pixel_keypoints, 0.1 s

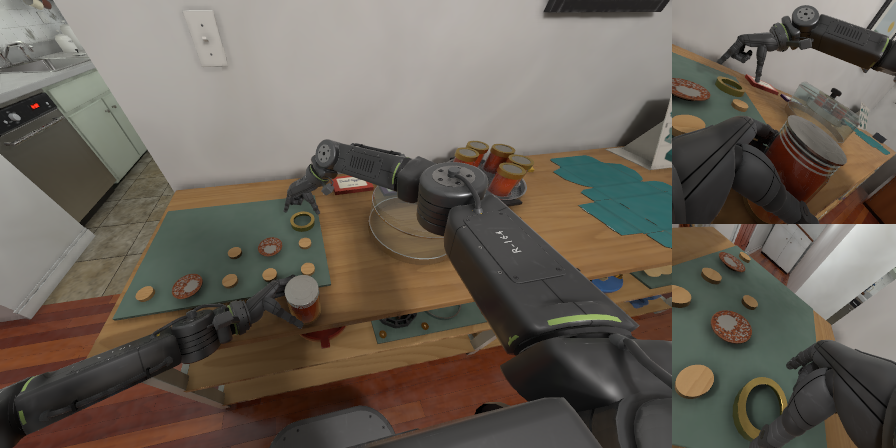R -104 -40 669, -1 71 71, -100 -6 5, 59, tips 12 -10 103, 13 88 104, 5 37 62, -8 34 55, -17 33 50. L -73 169 493, 95 25 16, -7 71 -70, 81, tips 12 11 103, 18 -89 104, 3 -90 105, -10 -90 102, -23 -85 87. Base. Head -11 45. Camera 1278, 0 -71 -71

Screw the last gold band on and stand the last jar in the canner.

R460428519479480517451477517t500500500i500501500m500500499r500500500l500500500 L411596500t500500500i500500500m500500500r500500500l499497498 B500500500
